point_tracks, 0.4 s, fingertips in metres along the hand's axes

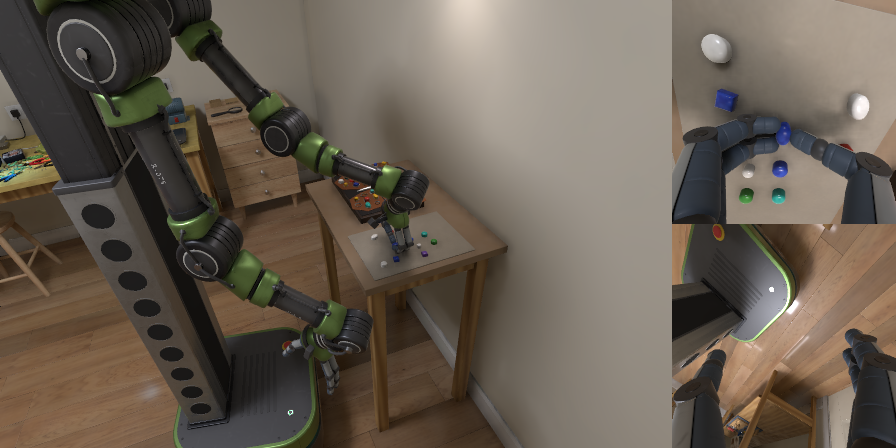R -67 368 1007, -21 77 60, 82 47 -31, 126, tips 0 -75 146, 12 74 147, -12 74 147. L 171 65 1132, 9 81 58, -40 -50 77, 9, tips 0 14 128, 12 -12 130, -12 -12 130. Base. Camera 1505, -9 -81 -58
0: (317.3, 340.0, 0.934)
1: (286.1, 351.4, 1.030)
2: (332.3, 385.2, 0.984)
3 thumb: (0.000, -0.075, 0.146)
4 index: (0.012, 0.074, 0.147)
5 middle: (-0.012, 0.074, 0.147)
10: (394.7, 210.9, 1.063)
11: (392.4, 243.0, 1.143)
12: (397.6, 248.5, 1.121)
13 thumb: (0.000, 0.014, 0.128)
14 index: (0.012, -0.012, 0.130)
15 middle: (-0.012, -0.012, 0.130)
base: (0.000, 0.000, 0.000)

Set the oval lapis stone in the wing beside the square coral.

0: (317.4, 340.1, 0.934)
1: (286.2, 351.5, 1.030)
2: (332.4, 385.3, 0.984)
10: (394.6, 209.6, 1.061)
11: (392.5, 242.2, 1.140)
12: (397.2, 247.1, 1.120)
13 thumb: (0.000, 0.013, 0.128)
14 index: (0.012, -0.011, 0.130)
15 middle: (-0.012, -0.010, 0.130)
